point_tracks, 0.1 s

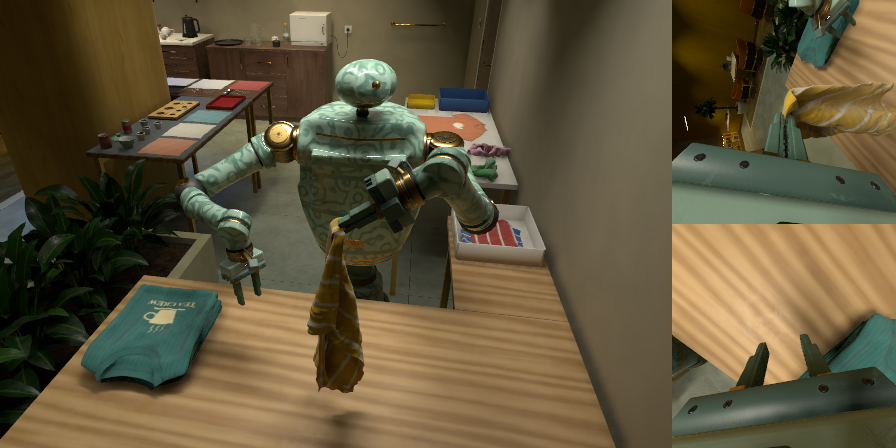R -236 195 1250, 10 91 41, -69 36 -62, 44. L 19 1 885, -86 46 22, 51 73 46, 4. Base. Camera 1801, 0 -86 -51
0: (240.4, 256.1, 1.200)
1: (257.9, 289.4, 1.270)
2: (238.6, 300.2, 1.230)
10: (400.4, 194.1, 0.859)
11: (347.9, 228.1, 0.890)
12: (341.7, 219.1, 0.879)
base: (0.000, 0.000, 0.000)

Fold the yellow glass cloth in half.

0: (240.4, 256.2, 1.200)
1: (257.9, 289.4, 1.270)
2: (238.7, 300.3, 1.230)
10: (400.4, 200.5, 0.872)
11: (348.2, 233.0, 0.903)
12: (343.2, 225.6, 0.894)
